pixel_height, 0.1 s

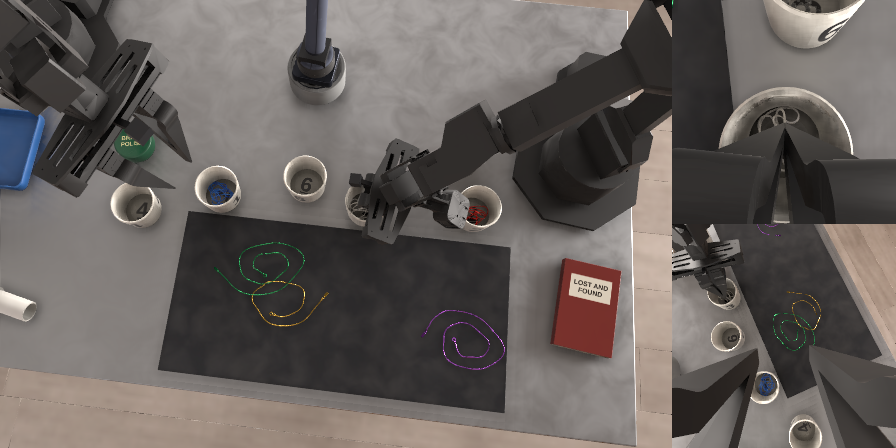R -175 500 185, 39 90 -21, -46 -1 -89, 31. L 39 788 233, -34 93 10, 29 0 96, 0. Camera 831, -1 97 24, 100 1 0

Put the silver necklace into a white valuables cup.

R170166331500500500500 L364201043
